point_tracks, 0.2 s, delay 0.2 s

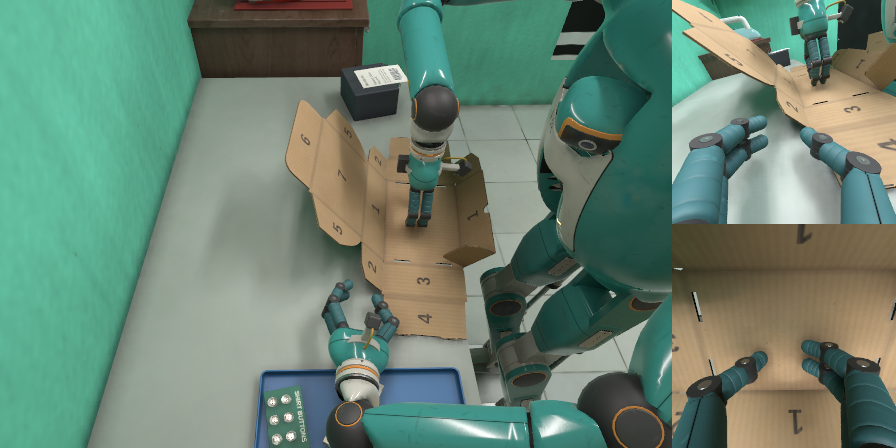R 154 -28 925, -1 66 75, -5 75 -66, 37, tips 0 -27 145, 12 27 147, -12 27 147. L 42 121 776, 8 -57 82, 95 29 11, 35, tips 0 27 145, 12 -26 147, -12 -25 146. Base. Camera 1500, 0 -65 -76
0: (423.0, 162.3, 0.835)
1: (412.7, 198.2, 0.944)
2: (414.5, 219.5, 0.906)
3: (0.000, -0.027, 0.145)
4: (0.012, 0.027, 0.147)
5: (-0.012, 0.027, 0.147)
10: (357.5, 354.9, 0.677)
11: (376.3, 301.0, 0.778)
12: (344.5, 291.9, 0.773)
13: (0.000, 0.027, 0.145)
14: (0.012, -0.026, 0.147)
15: (-0.012, -0.025, 0.146)
base: (0.000, 0.000, 0.000)

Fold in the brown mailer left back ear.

0: (422.7, 166.5, 0.842)
1: (412.6, 200.8, 0.953)
2: (414.3, 223.0, 0.914)
3: (0.000, -0.025, 0.145)
4: (0.012, 0.034, 0.148)
5: (-0.012, 0.028, 0.147)
10: (348.4, 330.8, 0.707)
11: (367.6, 281.7, 0.808)
12: (336.7, 273.2, 0.802)
